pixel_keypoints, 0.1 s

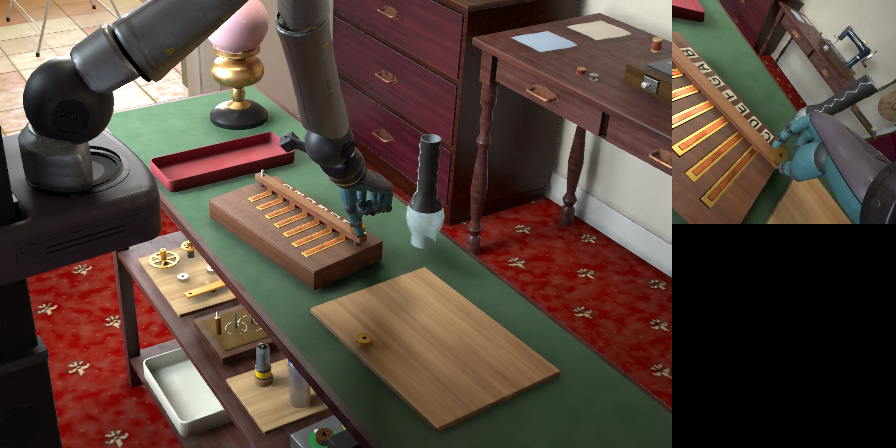R 40 0 1680, -1 86 51, 57 -41 71, 3, tips 3 33 125, 28 58 126, 6 44 73, -10 41 65, -21 40 59. Base. Camera 940, 2 -86 -51

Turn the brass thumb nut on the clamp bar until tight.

R523408500519503501524496499t510508498i493492495m500500500r500500499l500500500 B500500500
